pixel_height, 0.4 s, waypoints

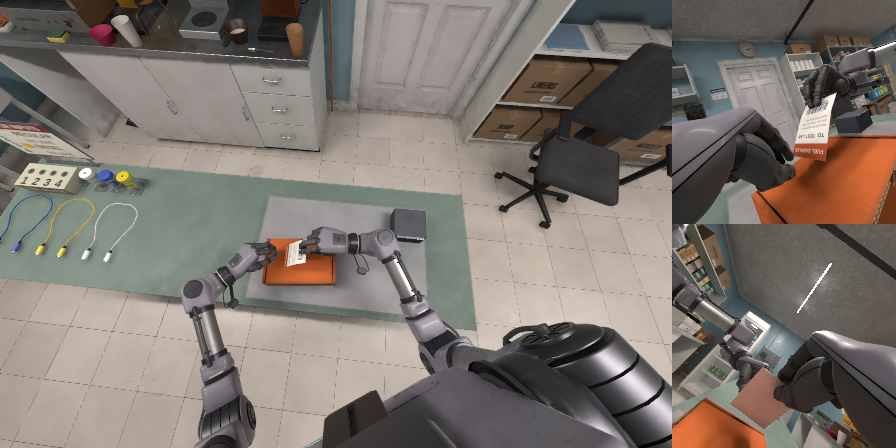R -99 672 173, -86 52 -1, -52 -86 -1, 0, tips 15 40 124, 21 52 126, 5 51 125, -12 43 56, -28 40 51. L -209 734 173, 61 73 32, -38 62 -69, 4, tips 15 -37 124, 21 -56 125, 5 -57 125, -11 -40 66, -27 -38 59. Base. Camera 869, 0 93 36, 100 0 0

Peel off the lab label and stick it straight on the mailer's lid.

R300252187503497503500t501511496i499493497m500494497r500500500l500500500 L273255133501501501499t500500500i500499500m500500501r500500500l500500500 B500500500
